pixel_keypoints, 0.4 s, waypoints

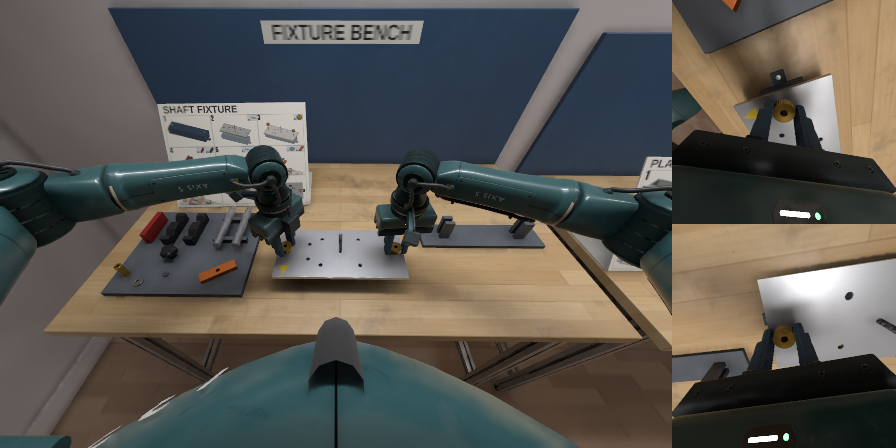R 138 56 545, 0 69 72, -100 6 -6, 28. L -118 51 547, 0 69 72, 54 -61 59, 29. Base. Head 0 46. Camera 492, 0 -70 -72

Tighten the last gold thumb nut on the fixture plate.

R569478499561538488555530512 L439474501453531475445532526 B500500500 E500500
